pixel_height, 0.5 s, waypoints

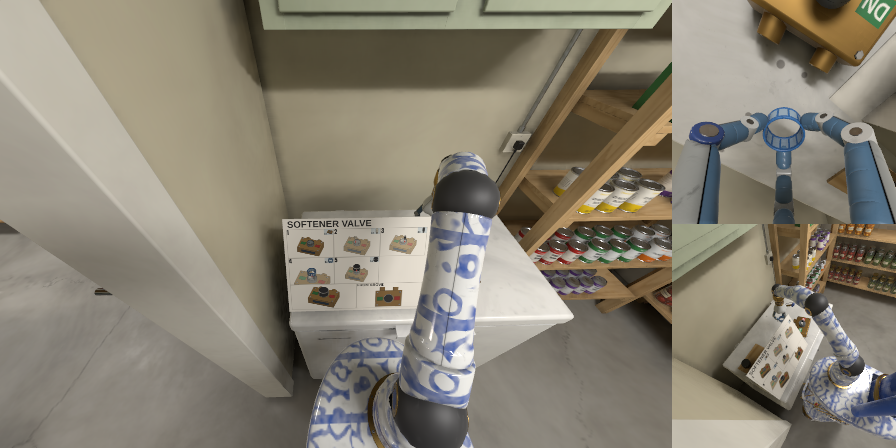R 330 594 558, 0 100 -1, -98 0 -18, 40, tips 0 -28 146, 24 14 146, -24 14 146. Base. Camera 703, 0 71 70, 100 0 0

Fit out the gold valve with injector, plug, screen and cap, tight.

R450245128499497500485t500508497i491494496m510495496 B500500500
